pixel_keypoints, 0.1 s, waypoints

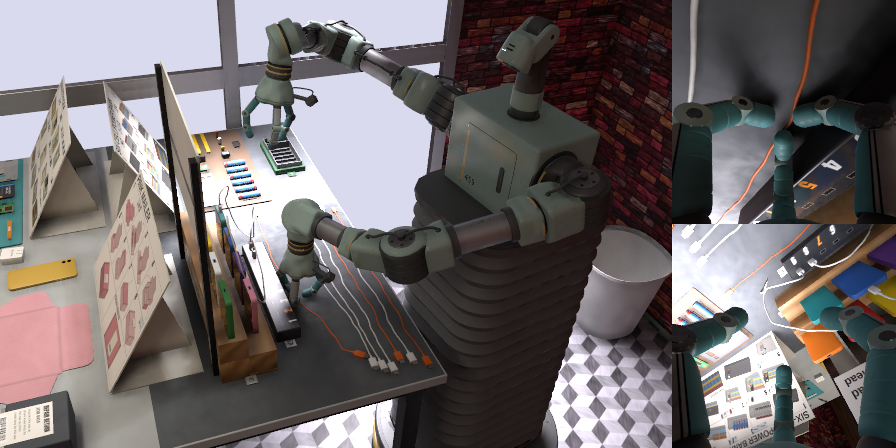R -163 -209 1653, -19 88 43, -68 20 -71, 72, tips 0 -44 146, 38 22 147, -38 22 147. L -91 177 1649, -7 82 57, -17 56 -81, 18, tips 0 17 132, 15 -9 132, -15 -9 132. Base. Camera 1116, 3 -81 -59

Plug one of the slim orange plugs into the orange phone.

R439298500447366501416373499t500500500i500500500m500500500 L462551500460619499464601503t500500500i501500500m499501500 B500500500
